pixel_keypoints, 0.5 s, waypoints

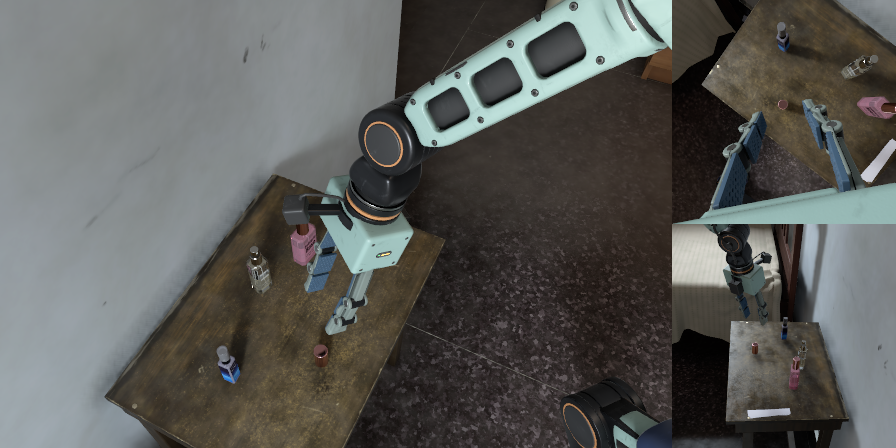R -10 97 771, -27 65 71, -42 -74 53, 55. Camera 1350, -2 -60 -80

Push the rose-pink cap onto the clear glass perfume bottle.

R509553520488671517473598520
